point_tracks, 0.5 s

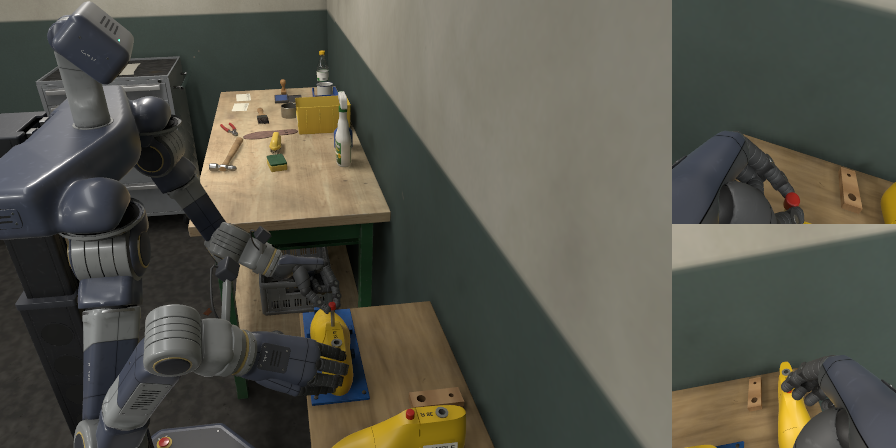R -40 199 791, 22 28 94, 96 13 -26, 81, tips 15 -2 124, 21 95 126, 4 95 125, -12 95 122, -27 93 108. L -11 162 1042, 52 84 -18, -79 38 -49, 2, tips 17 -35 124, 17 -59 125, 7 -45 63, -10 -42 56, -22 -42 51. Base. Camera 823, -2 -86 -51
0: (284.5, 349.0, 0.679)
1: (278.1, 346.3, 0.805)
2: (340.6, 359.6, 0.778)
3: (0.015, -0.002, 0.124)
4: (0.021, 0.095, 0.126)
5: (0.004, 0.095, 0.125)
6: (-0.012, 0.095, 0.122)
7: (-0.027, 0.093, 0.108)
10: (299.4, 252.9, 1.063)
11: (325.1, 305.9, 1.036)
12: (333.8, 300.9, 1.047)
13: (0.017, -0.035, 0.124)
14: (0.017, -0.059, 0.125)
15: (0.007, -0.045, 0.063)
16: (-0.010, -0.042, 0.056)
17: (-0.022, -0.042, 0.051)
base: (0.000, 0.000, 0.000)

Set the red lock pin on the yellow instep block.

0: (284.7, 349.0, 0.679)
1: (278.2, 346.3, 0.805)
2: (340.5, 359.5, 0.778)
5: (0.004, 0.094, 0.125)
7: (-0.028, 0.096, 0.106)
10: (299.6, 256.0, 1.067)
11: (324.9, 309.0, 1.040)
12: (334.1, 303.7, 1.051)
13: (0.018, -0.033, 0.124)
14: (0.017, -0.060, 0.125)
16: (-0.010, -0.042, 0.057)
17: (-0.021, -0.042, 0.051)
